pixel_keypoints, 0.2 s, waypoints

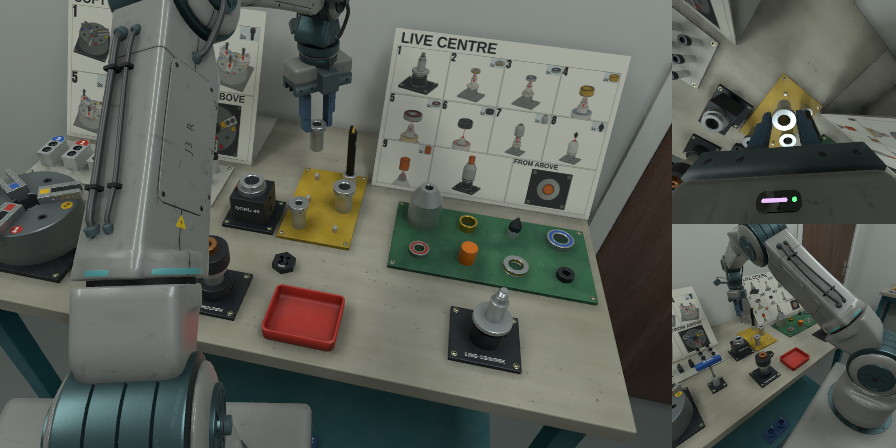R -35 -188 917, -4 73 68, 85 -33 41, 34. Base. Camera 635, 4 -73 -68

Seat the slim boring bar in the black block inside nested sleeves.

R466250469461347479472343464 B500500500
